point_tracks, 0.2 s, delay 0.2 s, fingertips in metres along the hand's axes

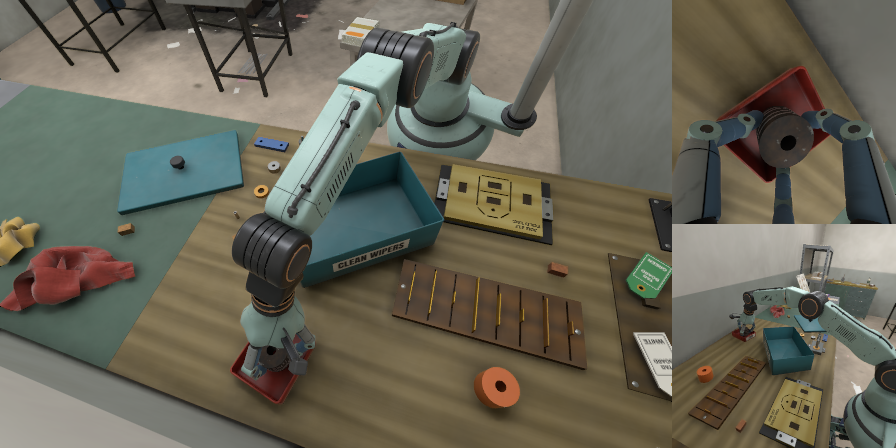R -109 223 554, -13 76 64, -99 -9 -8, 49, tips 0 -34 146, 27 15 145, -29 15 146. Base. Camera 619, -6 -54 -84
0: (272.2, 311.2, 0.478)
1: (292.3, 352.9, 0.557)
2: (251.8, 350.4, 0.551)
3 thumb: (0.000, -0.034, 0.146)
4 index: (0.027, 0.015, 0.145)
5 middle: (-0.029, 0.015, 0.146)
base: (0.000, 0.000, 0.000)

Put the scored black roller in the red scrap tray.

0: (274.2, 312.2, 0.485)
1: (289.3, 353.0, 0.564)
2: (258.1, 351.1, 0.559)
3 thumb: (-0.001, -0.003, 0.132)
4 index: (-0.002, -0.005, 0.129)
5 middle: (0.008, -0.009, 0.120)
